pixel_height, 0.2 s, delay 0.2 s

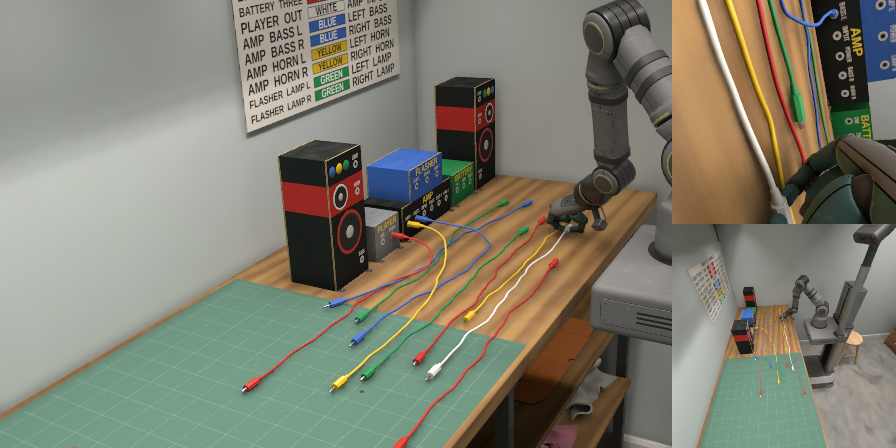R 449 664 1612, 26 86 45, -83 -4 55, 2, tips 14 28 90, 15 49 91, 5 36 57. Base. Camera 664, -3 35 93, 100 7 0

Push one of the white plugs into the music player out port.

R567215035500500500498t501502499i501496499m500501496 B500500500
